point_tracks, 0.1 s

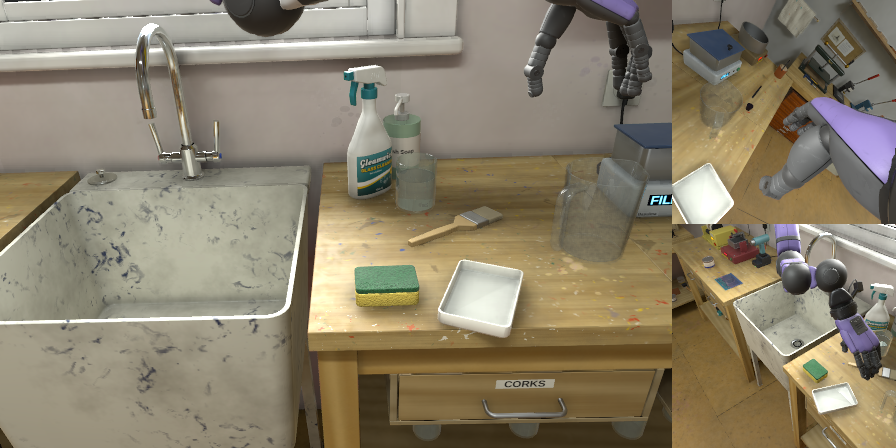R 286 -165 619, 4 88 47, 100 -3 -3, 85, tips 15 -2 122, 21 97 121, 4 98 123, -12 98 120, -28 97 101. Base. Camera 488, -4 -88 -47
0: (599.3, -31.4, 0.563)
1: (534.0, 83.9, 0.621)
2: (624.6, 80.5, 0.618)
3: (0.015, -0.002, 0.122)
4: (0.021, 0.097, 0.121)
5: (0.004, 0.098, 0.123)
6: (-0.012, 0.098, 0.120)
7: (-0.028, 0.097, 0.101)
base: (0.000, 0.000, 0.000)

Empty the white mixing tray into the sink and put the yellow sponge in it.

0: (580.0, -7.6, 0.578)
1: (527.0, 103.2, 0.635)
2: (601.6, 99.5, 0.632)
3: (0.015, 0.009, 0.122)
4: (0.021, 0.089, 0.123)
5: (0.004, 0.086, 0.123)
6: (-0.012, 0.088, 0.120)
7: (-0.027, 0.091, 0.104)
